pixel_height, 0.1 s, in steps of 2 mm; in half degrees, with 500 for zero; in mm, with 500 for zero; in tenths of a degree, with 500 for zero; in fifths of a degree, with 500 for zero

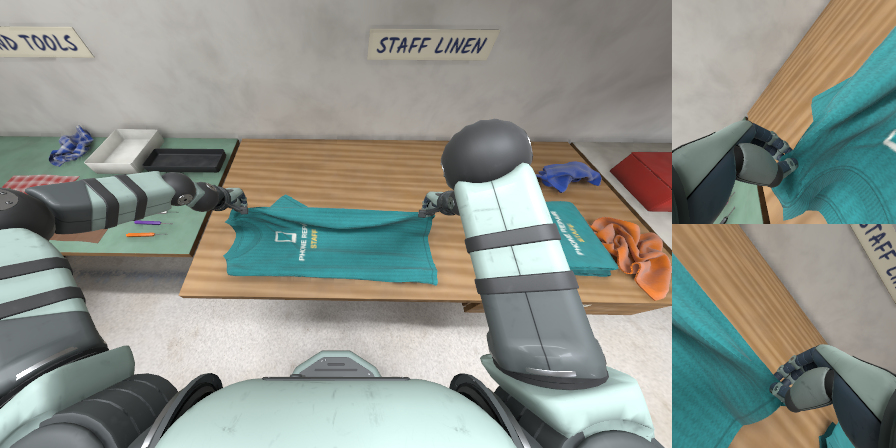R 291 585 445, 0 100 0, 3 0 100, 0, tips 14 37 102, 19 49 105, 3 49 105, -11 45 102. L -303 585 460, 0 100 1, -2 1 -100, 1, tips 14 -37 102, 17 -52 105, 3 -50 105, -11 -46 102. Base. Head 0 55. Camera 1490, 0 82 57, 100 0 0

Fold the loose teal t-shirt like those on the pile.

R429213462500500500501t502521489i498484493m500493497r500500500 L238209462500500500499t502479489i499517493m501507497r500500500 B500500500
